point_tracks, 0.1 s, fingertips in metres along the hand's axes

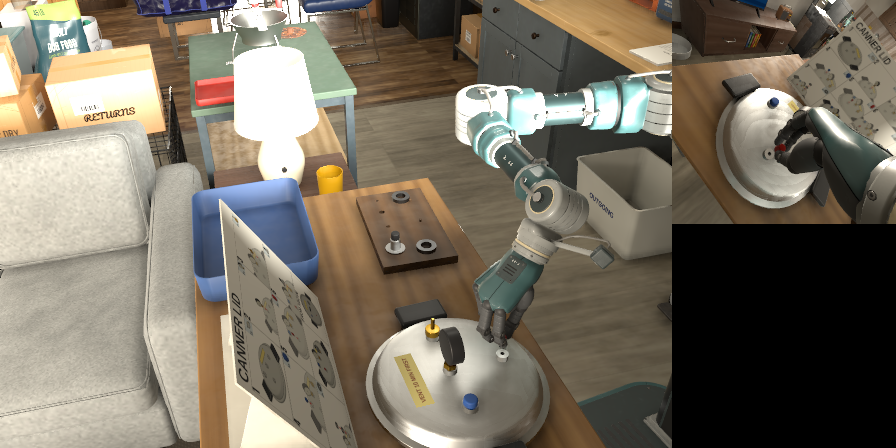R 271 178 1012, 6 82 57, -82 36 -44, 4, tips 14 39 124, 24 58 125, 5 58 125, -10 43 56, -22 42 51. Base. Camera 829, -6 -82 -57
0: (510.6, 276.1, 0.944)
1: (508.3, 330.3, 1.017)
2: (497.8, 336.9, 1.007)
3 thumb: (0.014, 0.039, 0.124)
4 index: (0.024, 0.058, 0.125)
5 middle: (0.005, 0.058, 0.125)
6 ring: (-0.010, 0.043, 0.056)
7 little: (-0.022, 0.042, 0.051)
base: (0.000, 0.000, 0.000)

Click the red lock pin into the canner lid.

0: (511.2, 278.7, 0.947)
1: (508.0, 333.0, 1.020)
2: (499.3, 338.5, 1.011)
3 thumb: (0.017, 0.055, 0.118)
4 index: (0.021, 0.048, 0.121)
5 middle: (0.005, 0.050, 0.122)
7 little: (-0.021, 0.042, 0.051)
